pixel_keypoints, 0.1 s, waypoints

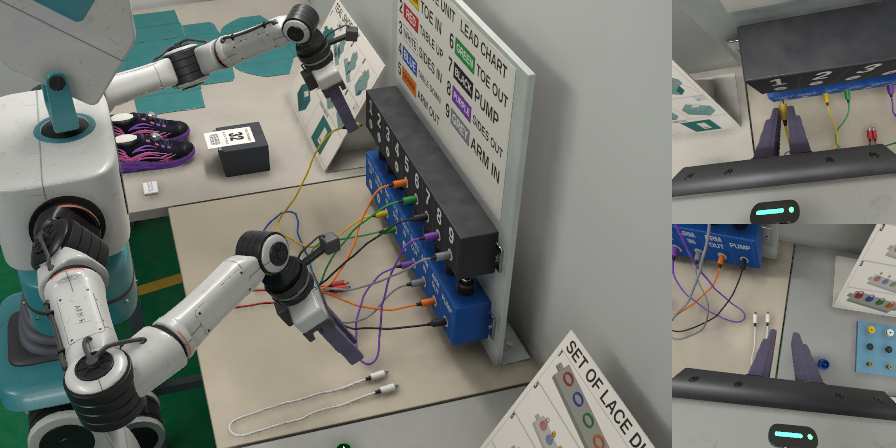R 23 200 1475, 50 62 61, 26 56 -78, 26. L 30 -215 1957, 38 69 62, 26 56 -79, 12. Base. Camera 2047, -2 -81 -58

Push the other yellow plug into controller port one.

R475621500509669500517697500 L502281503525349505522343500 B500500500
